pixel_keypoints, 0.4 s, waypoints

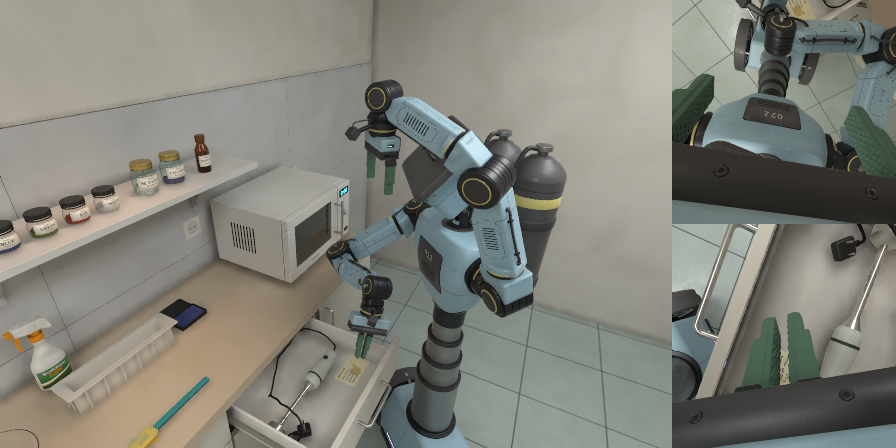R 74 390 1136, -23 97 8, -96 -21 -20, 8. L 111 -110 969, 0 89 46, -27 -45 85, 110. Camera 1777, 0 -89 -46

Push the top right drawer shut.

R560669470554727476546729459 L545365500
